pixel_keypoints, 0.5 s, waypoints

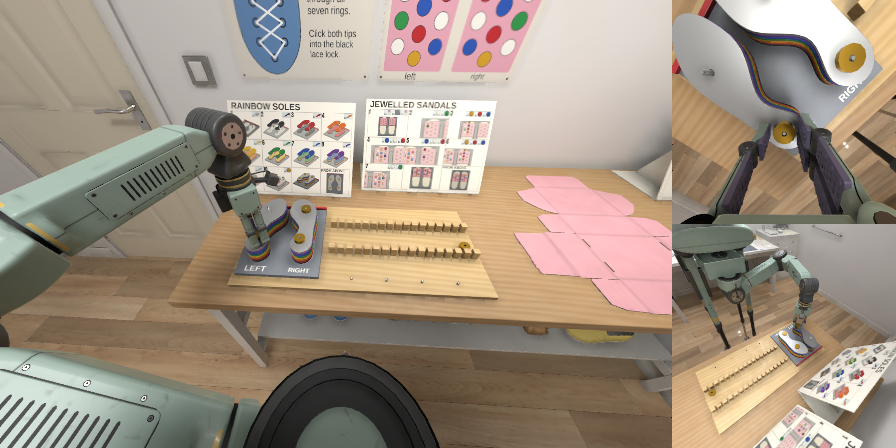R -197 21 546, 0 71 71, 59 57 -57, 34. Base. Head 3 45. Camera 496, 0 -71 -71

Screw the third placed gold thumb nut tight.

R404453499408514465430510534 B500500500
